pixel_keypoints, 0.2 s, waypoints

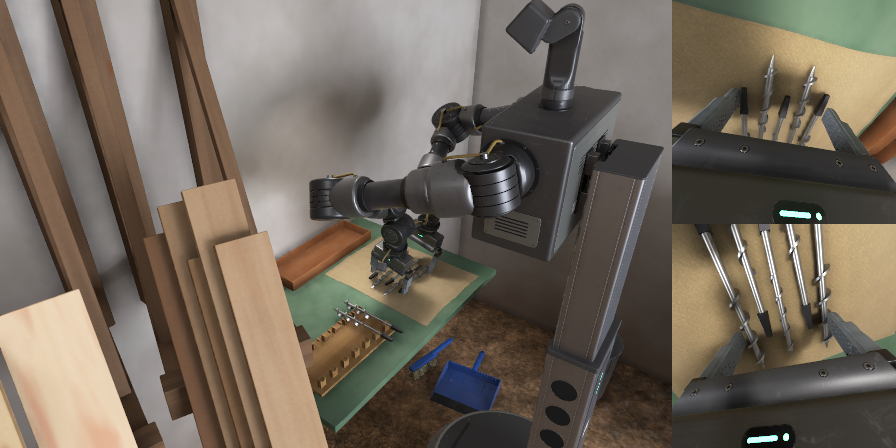R 251 113 1631, -18 81 56, -72 -50 48, 109. L 160 165 1551, -5 73 68, -72 -50 48, 110. Base. Camera 963, -5 -86 -51

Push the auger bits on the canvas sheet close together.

R580504509588565508556535509 L551534514531561511564593509 B500500500
